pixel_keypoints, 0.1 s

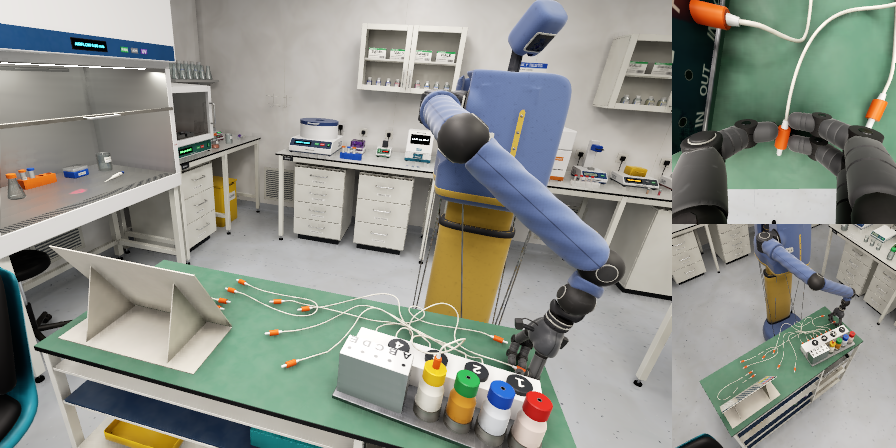R 490 397 977, -30 83 47, 26 -40 88, 10, tips 0 -18 159, 15 14 161, -15 15 160. Base. Camera 718, 6 -92 -38

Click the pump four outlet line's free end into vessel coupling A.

R703672500679720505677713496t500509494i500493496m500492496 B500500500
